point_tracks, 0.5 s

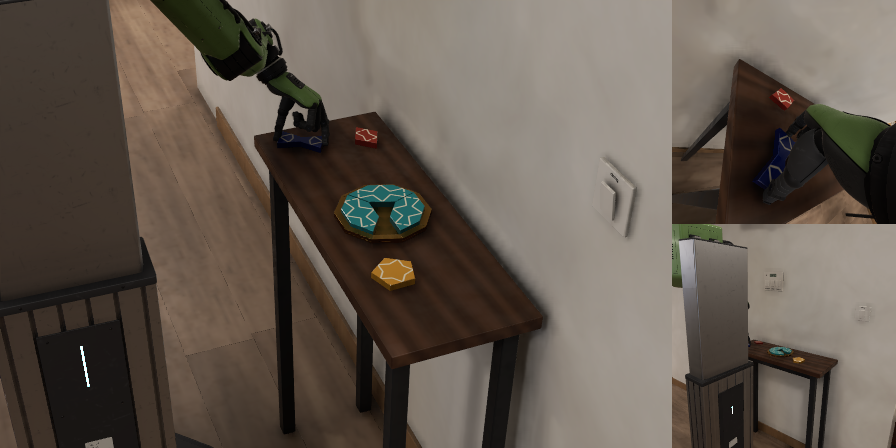R -70 -177 2257, -4 92 38, 98 11 -18, 59, tips 14 -4 125, 15 96 125, 6 44 72, -10 41 64. Base. Camera 1209, 0 -81 -59
0: (302.4, 79.0, 2.211)
1: (282.1, 134.3, 2.264)
2: (319.7, 138.1, 2.250)
3: (0.014, -0.004, 0.125)
4: (0.015, 0.096, 0.125)
5: (0.006, 0.044, 0.072)
6: (-0.010, 0.041, 0.064)
base: (0.000, 0.000, 0.000)

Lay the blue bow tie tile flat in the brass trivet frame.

0: (301.5, 74.6, 2.204)
1: (285.8, 130.8, 2.256)
2: (316.0, 133.3, 2.245)
3: (0.017, 0.024, 0.126)
4: (0.017, 0.067, 0.125)
5: (0.006, 0.044, 0.066)
6: (-0.010, 0.040, 0.059)
